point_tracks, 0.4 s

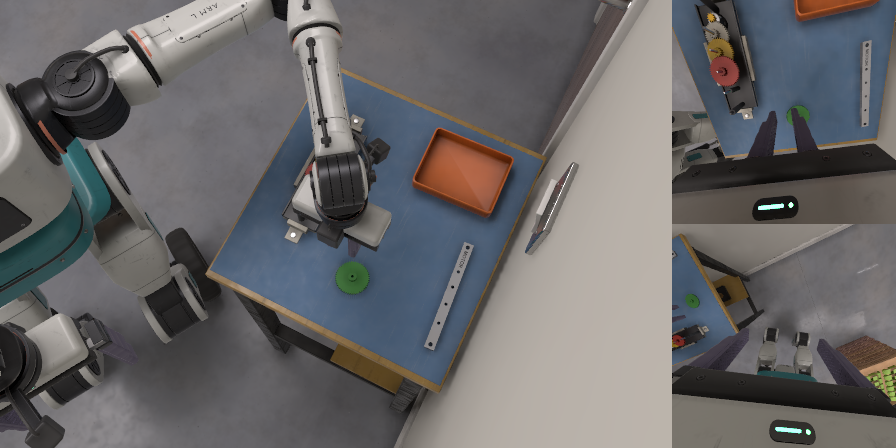R -302 187 843, 3 32 95, -85 51 -14, 128. L 11 29 1127, 3 31 95, 89 43 -16, 27. Base. Camera 1950, -3 -31 -95
0: (28.9, 372.5, 0.729)
1: (130.2, 350.6, 0.854)
2: (15.2, 420.6, 0.833)
10: (341.0, 216.7, 1.013)
11: (356.1, 248.3, 1.123)
12: (328.8, 235.1, 1.131)
base: (0.000, 0.000, 0.000)

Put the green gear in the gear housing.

0: (28.9, 372.7, 0.729)
1: (130.1, 350.6, 0.854)
2: (15.2, 420.6, 0.833)
10: (350.2, 247.9, 1.022)
11: (364.8, 276.7, 1.132)
12: (337.7, 263.5, 1.140)
